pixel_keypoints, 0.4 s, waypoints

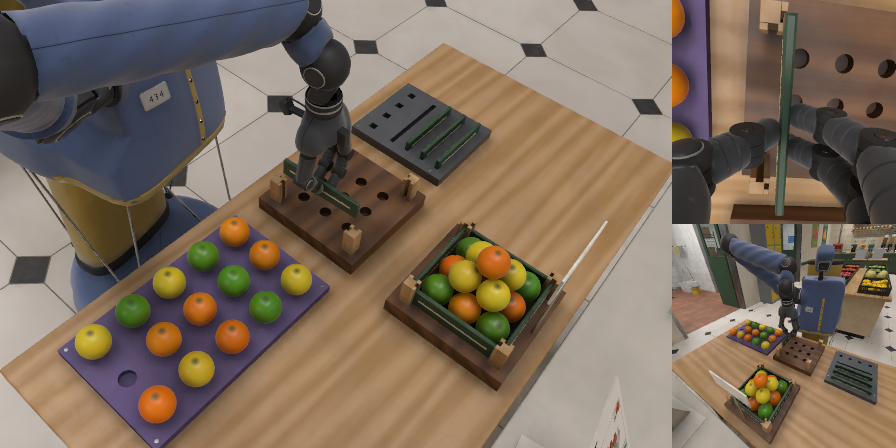R -26 -79 1129, -4 60 80, 61 -62 49, 3, tips 0 -13 176, 15 12 178, -15 12 178. Base. Camera 945, 8 -63 -77

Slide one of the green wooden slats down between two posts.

R480371491476446492482438490t500514494i500489496m500490496 B500500500
